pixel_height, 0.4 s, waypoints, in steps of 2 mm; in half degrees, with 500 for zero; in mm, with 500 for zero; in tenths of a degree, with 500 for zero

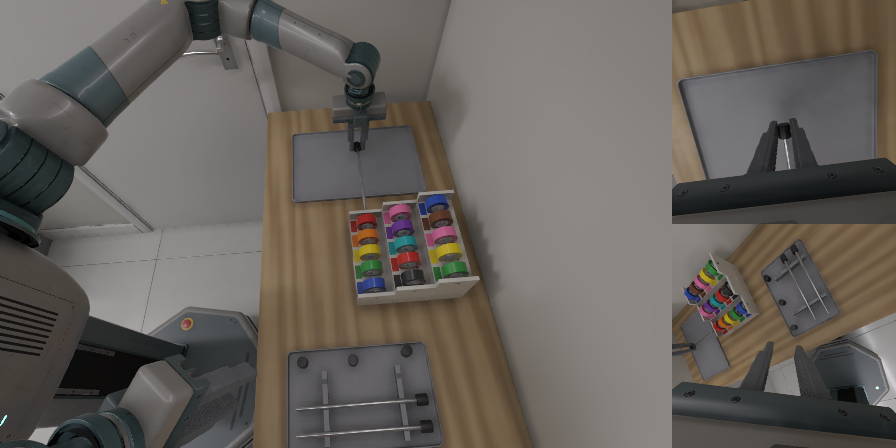R -148 474 15, 29 91 30, -51 41 -76, 36. L 34 698 631, -1 100 7, 100 0 7, 20. Base. Camera 1556, -3 88 48, 100 3 0

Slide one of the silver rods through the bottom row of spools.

R235387541500500500500 L362188429500500500480 B500500500
